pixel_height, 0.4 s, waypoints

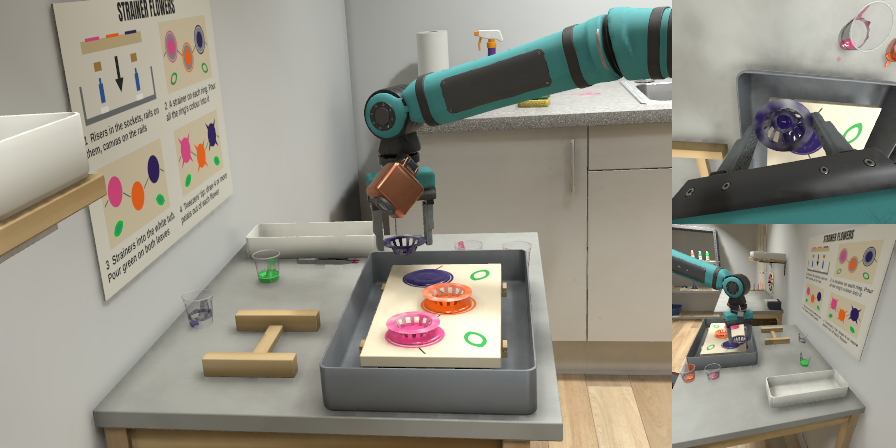R 81 442 1341, 0 100 -1, 99 0 12, 74. Camera 550, -2 29 96, 100 8 0

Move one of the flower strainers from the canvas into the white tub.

R354219108501547500494
